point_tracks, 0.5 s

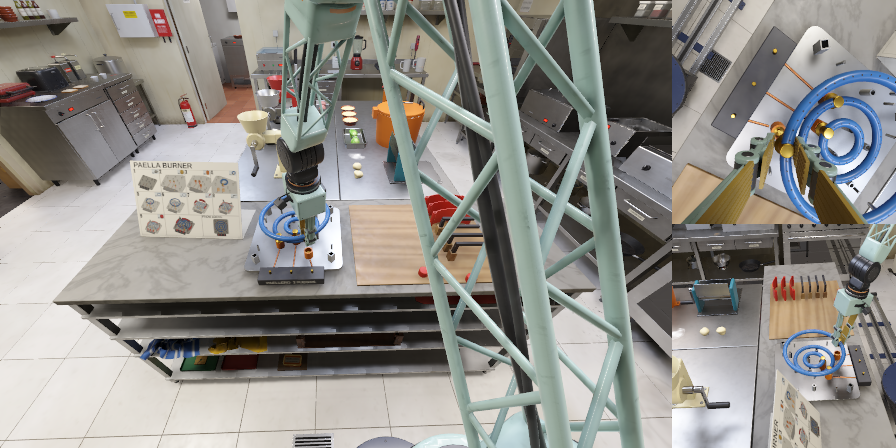R -96 38 847, -4 61 79, -45 -72 53, 30. Camera 726, 0 -75 -67
0: (304.6, 211.3, 0.752)
1: (309.5, 239.9, 0.834)
2: (303.7, 229.0, 0.860)

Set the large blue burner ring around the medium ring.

0: (306.0, 219.9, 0.773)
1: (308.4, 243.5, 0.863)
2: (305.9, 238.7, 0.874)
